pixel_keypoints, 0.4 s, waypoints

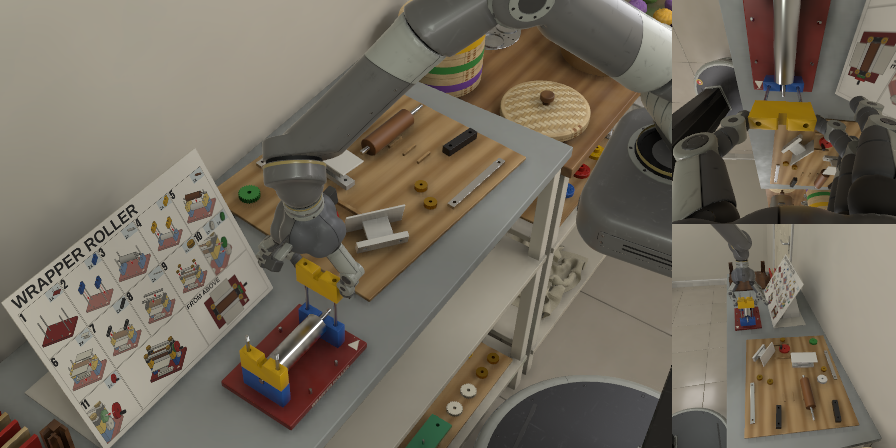R -26 77 1641, 12 59 80, -79 -43 43, 77, tips 0 -54 176, 30 94 176, 0 47 178, -30 103 173. Base. Camera 1397, -2 -70 -71

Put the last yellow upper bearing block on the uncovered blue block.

R473520510503600512464567508t500527496i500500500m500460490r500505497
